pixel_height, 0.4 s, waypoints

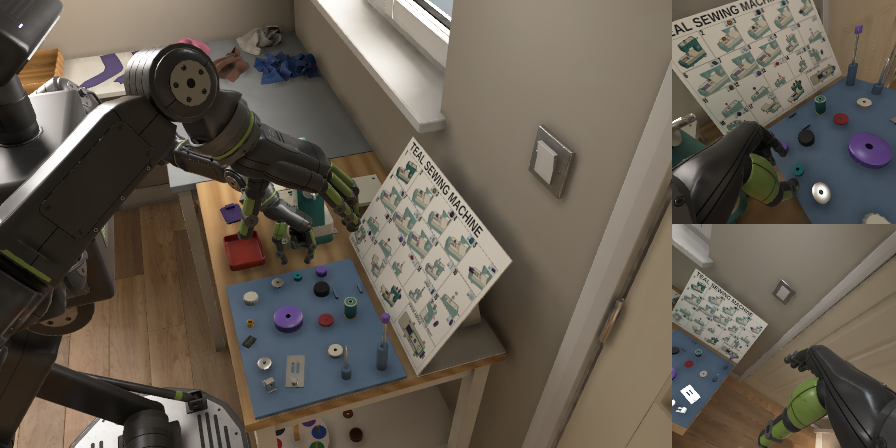R -52 419 507, 0 100 0, 96 0 29, 96, tips 15 -12 123, 21 106 124, 4 106 125, -13 107 122, -28 104 102. L -100 872 919, 1 94 -34, -100 -1 -3, 22, tips 15 -21 124, 15 -72 125, 7 -44 74, -10 -40 66, -21 -39 60. Base. Camera 930, -1 64 77, 100 1 0

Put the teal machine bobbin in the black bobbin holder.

R295219510 L296270030t500500500i500500500m500500500l500500499 B500500500
